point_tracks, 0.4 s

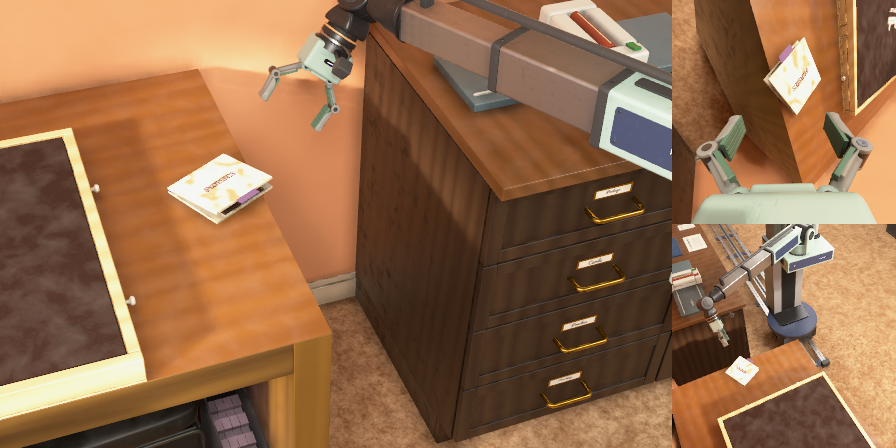R -79 -183 1699, -55 81 21, -78 -42 -46, 96. Base. Camera 1087, 2 -76 -65
0: (327.2, 52.1, 1.674)
1: (315.3, 128.9, 1.726)
2: (259.0, 96.4, 1.673)
base: (0.000, 0.000, 0.000)

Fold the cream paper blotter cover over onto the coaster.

0: (327.2, 45.7, 1.667)
1: (318.0, 122.7, 1.722)
2: (260.2, 92.3, 1.670)
